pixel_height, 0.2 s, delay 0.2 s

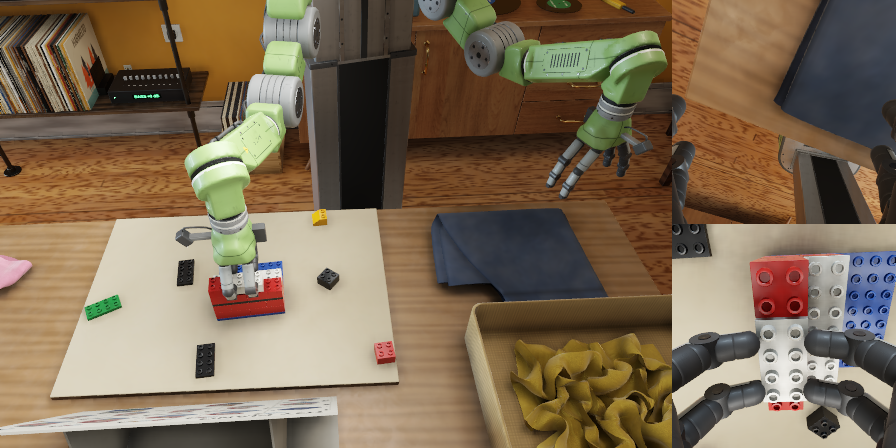R -181 724 586, 1 100 0, -11 0 99, 26, tips 18 -21 130, 18 20 130, -18 20 131, -18 -21 130. L 486 681 806, 0 100 0, -91 0 -42, 126, tips 18 74 147, 18 -74 147, -18 -74 147, -18 74 147. Base. Camera 824, -2 71 71, 100 2 0

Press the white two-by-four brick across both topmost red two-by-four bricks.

R246287078500500499485t500506497i500489495m500488494r500512495 L586175143 B500500500
